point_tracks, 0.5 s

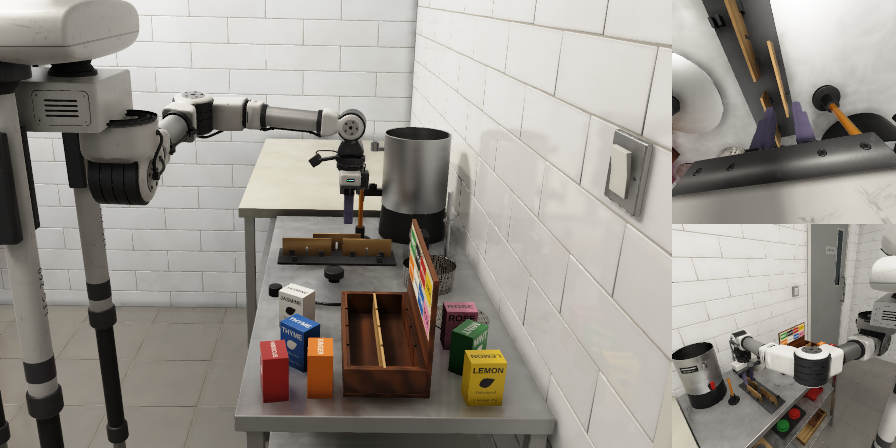R 29 -18 1574, -3 94 34, -1 -34 94, 24. Base. Camera 607, 2 -94 -34
0: (349.0, 167.4, 1.534)
1: (347.4, 218.4, 1.554)
2: (346.9, 212.5, 1.595)
base: (0.000, 0.000, 0.000)

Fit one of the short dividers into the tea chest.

0: (348.7, 174.0, 1.538)
1: (347.2, 224.8, 1.558)
2: (346.7, 218.7, 1.599)
